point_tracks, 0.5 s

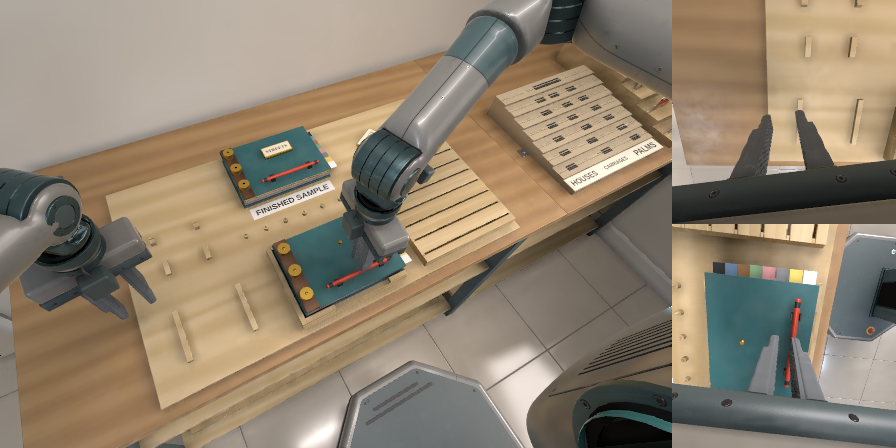R 48 64 681, -6 53 85, 43 78 -45, 16. L -317 123 580, -6 53 84, 80 -48 36, 33. Base. Camera 695, 6 -53 -84
0: (369.9, 223.2, 0.579)
1: (356.3, 249.6, 0.689)
2: (365.3, 265.5, 0.673)
10: (95.9, 268.4, 0.478)
11: (149.9, 291.8, 0.589)
12: (116.4, 310.7, 0.570)
base: (0.000, 0.000, 0.000)

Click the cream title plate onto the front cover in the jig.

0: (373.4, 162.2, 0.644)
1: (361.2, 187.4, 0.765)
2: (367.9, 217.8, 0.725)
10: (96.7, 268.0, 0.479)
11: (150.3, 291.6, 0.590)
12: (116.9, 310.4, 0.571)
